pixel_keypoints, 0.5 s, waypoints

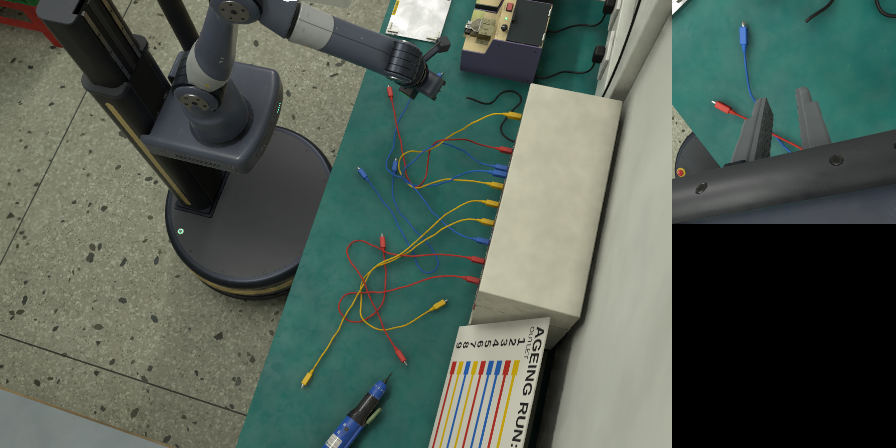R 208 -311 1543, 36 3 93, 78 55 -31, 24. Base. Camera 2248, -11 -36 -92

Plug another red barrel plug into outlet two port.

R559277559552288556571289562 B500500500
